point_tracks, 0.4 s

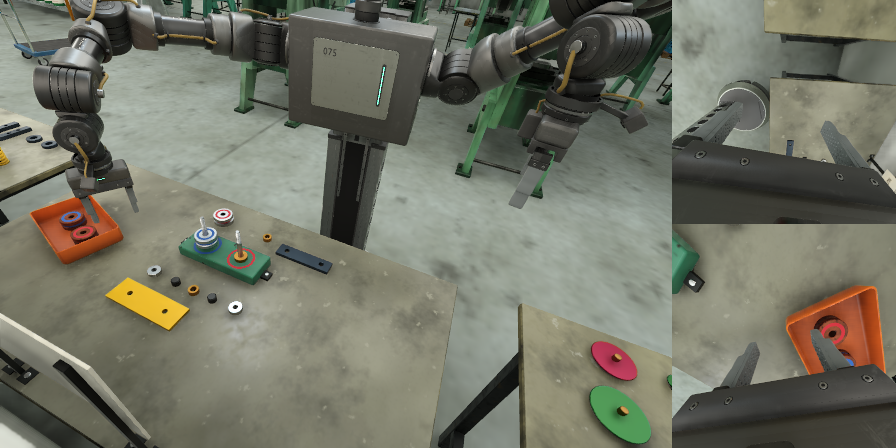R -531 -29 775, -10 76 65, -80 32 -50, 72. L 320 -69 548, -10 75 65, -54 51 -67, 110. Base. Camera 612, 10 -75 -65
0: (95.5, 167.4, 0.698)
1: (135.7, 205.1, 0.798)
2: (91.7, 216.7, 0.752)
10: (562.4, 114.1, 0.470)
11: (516.9, 200.4, 0.505)
12: (528.6, 167.7, 0.592)
base: (0.000, 0.000, 0.000)

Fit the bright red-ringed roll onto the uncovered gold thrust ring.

0: (153.9, 161.7, 0.733)
1: (185.7, 198.3, 0.834)
2: (146.7, 209.2, 0.787)
10: (562.6, 114.6, 0.470)
11: (517.0, 200.9, 0.505)
12: (528.7, 168.1, 0.592)
